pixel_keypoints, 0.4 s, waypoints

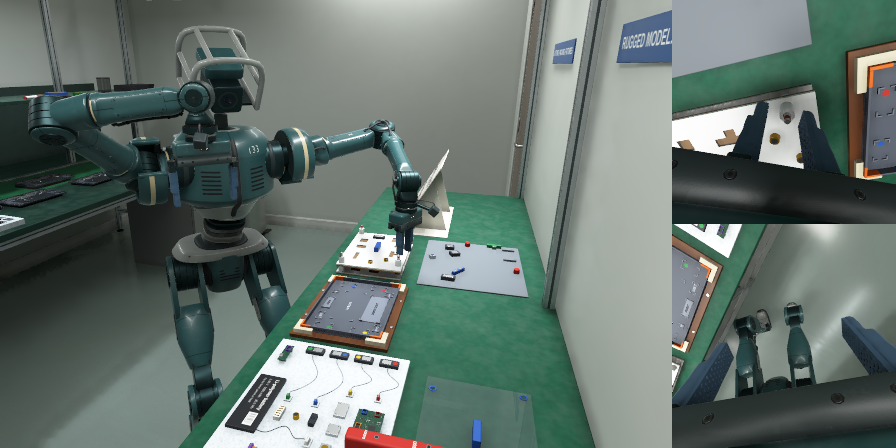R -279 -58 1013, 0 95 32, -88 15 -45, 110. L 204 75 1419, -1 95 32, -67 23 -71, 32. Base. Camera 616, 0 -95 -32

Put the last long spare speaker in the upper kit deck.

R365375500 L610502489605563486608553493
